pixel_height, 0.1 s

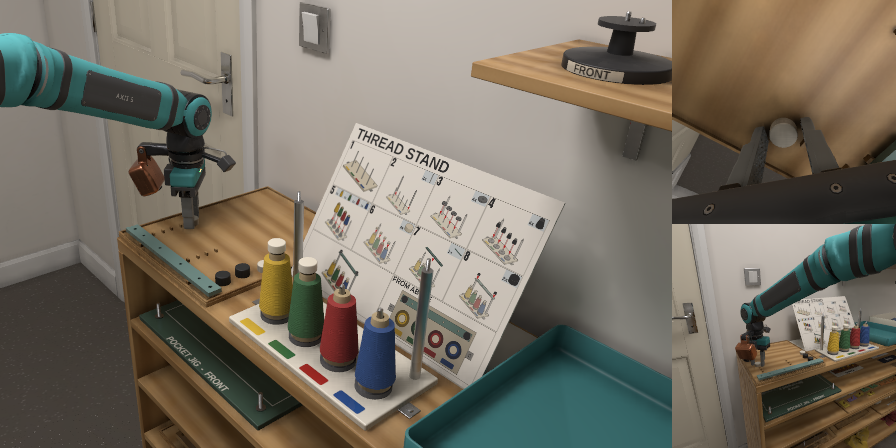R -273 627 1229, 0 100 0, -2 0 -100, 37. Camera 648, 2 46 89, 100 -4 0

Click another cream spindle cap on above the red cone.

R191217021499500500480
